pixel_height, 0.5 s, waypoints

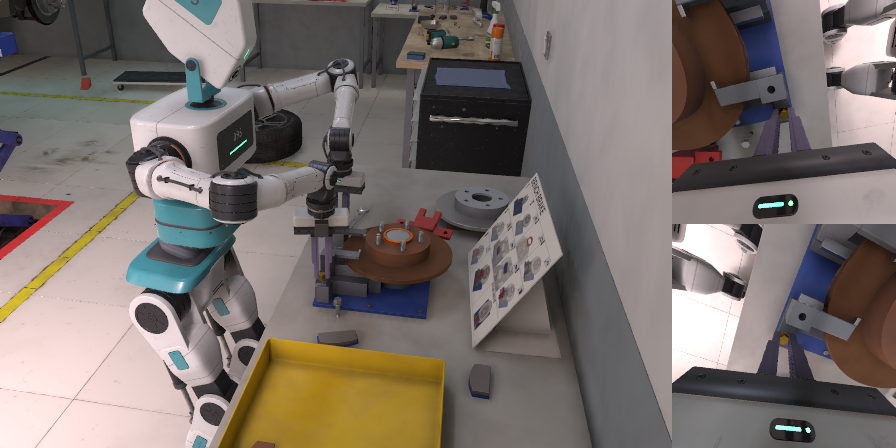R -32 826 1307, 0 100 0, 100 0 4, 16. L 13 826 1538, 0 100 0, -97 0 26, 16. Base. Camera 909, 0 47 88, 100 0 0

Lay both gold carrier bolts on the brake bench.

R321271083500384500484 L339226084500365500484
